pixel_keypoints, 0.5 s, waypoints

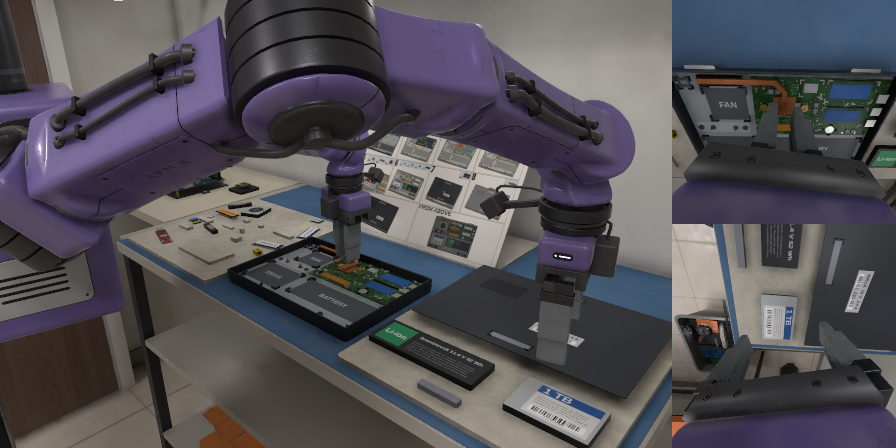R 256 118 595, 4 94 34, 52 -32 80, 94. L 22 52 990, 5 94 34, 57 26 -78, 21. Base. Camera 445, -4 -94 -35

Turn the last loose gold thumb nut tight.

R733506500 L498446518512535532490536503 B500500500
